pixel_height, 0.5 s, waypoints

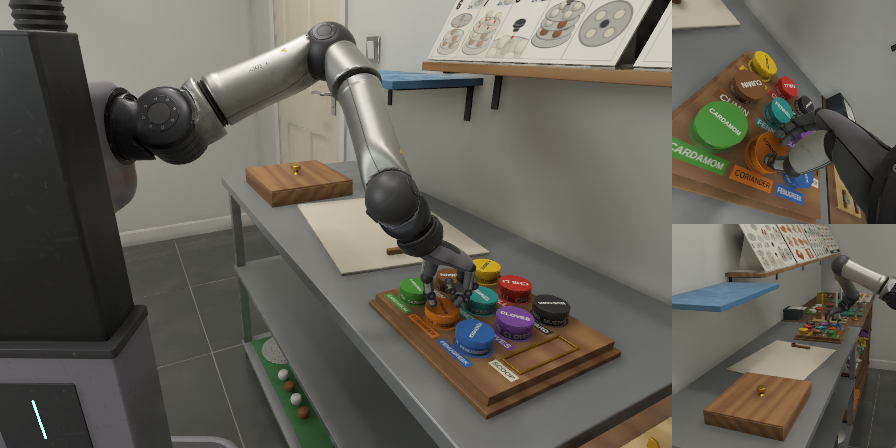R 167 355 561, 1 100 0, 98 -1 19, 24, tips 13 22 104, 20 59 106, 6 58 105, -8 34 56. Base. Camera 416, 0 38 92, 100 0 0

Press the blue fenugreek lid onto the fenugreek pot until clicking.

R475321063500499501501t500499500i499498500m500499500r500500499 B500500500
